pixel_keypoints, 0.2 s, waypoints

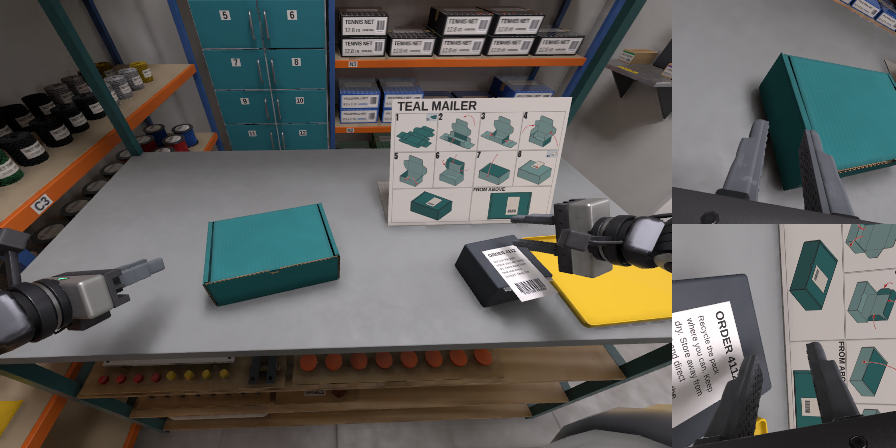R 346 13 507, -33 -7 94, -18 -97 -13, 35. L -310 70 445, 29 -22 93, 94 -10 -32, 25. Base. Head -15 45. Camera 501, 0 -71 -71

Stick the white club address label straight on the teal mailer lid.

R809567429712555446713512432 L221615500 B500500500
